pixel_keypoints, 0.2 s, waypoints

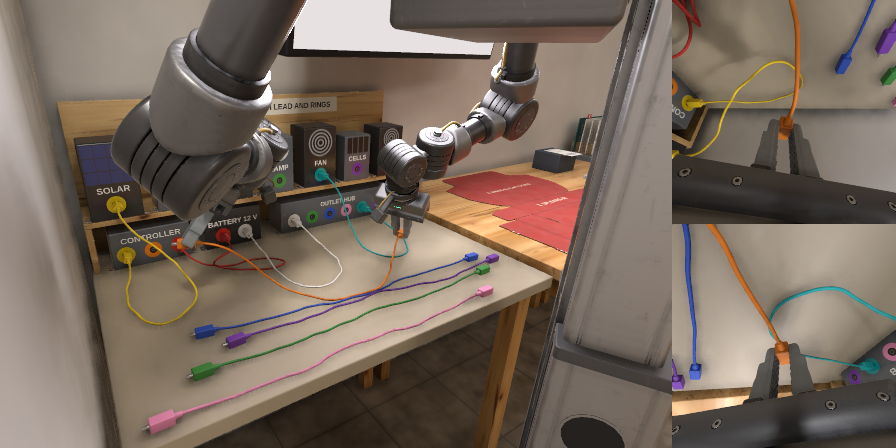R 153 16 960, 12 64 76, -89 -27 36, 14. L -253 23 717, -55 84 7, 31 28 -91, 14. Base. Camera 437, 2 -93 -38

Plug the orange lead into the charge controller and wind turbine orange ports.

R564455500568510503560507498 L391432500354521509354516491 B514500479
